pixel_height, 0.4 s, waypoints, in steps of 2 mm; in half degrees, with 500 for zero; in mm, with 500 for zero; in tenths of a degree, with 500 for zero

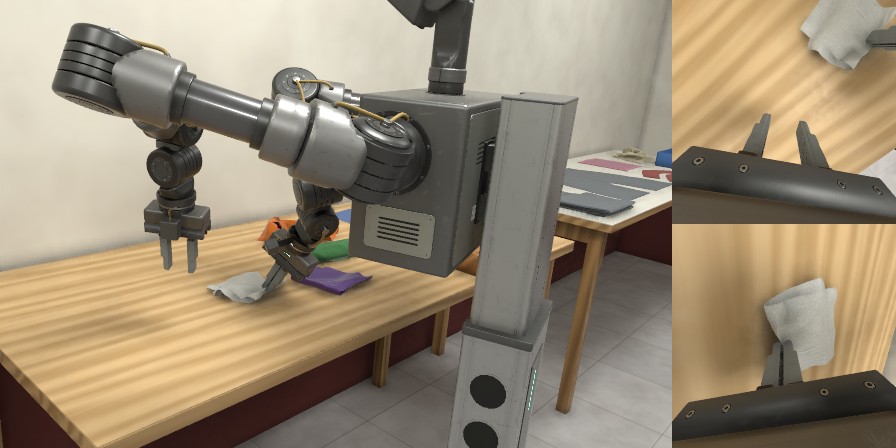R -110 519 1260, -46 86 24, -76 -52 39, 2. L -269 424 1107, -1 98 21, 99 4 -13, 37. Base. Camera 1346, 2 28 96, 100 -7 0

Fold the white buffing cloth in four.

R270286412501500501502 L179263461 B500500500
